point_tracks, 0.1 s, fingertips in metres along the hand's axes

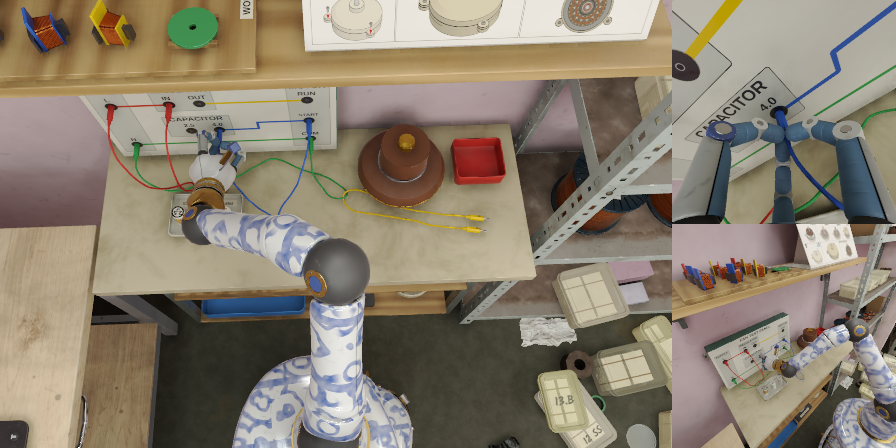R -252 -175 1169, -4 -70 71, 40 64 66, 3, tips 0 -8 130, 9 5 132, -9 4 132. Base. Camera 1129, -1 -36 -93
0: (210.6, 177.5, 1.084)
1: (214.6, 137.4, 1.161)
2: (220.5, 145.3, 1.176)
3 thumb: (0.000, -0.008, 0.130)
4 index: (0.009, 0.005, 0.132)
5 middle: (-0.009, 0.004, 0.132)
base: (0.000, 0.000, 0.000)

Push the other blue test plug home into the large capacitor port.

0: (211.2, 171.9, 1.089)
1: (215.6, 132.9, 1.168)
2: (220.6, 139.8, 1.181)
3 thumb: (0.000, -0.006, 0.129)
4 index: (0.002, 0.001, 0.128)
5 middle: (-0.002, 0.001, 0.128)
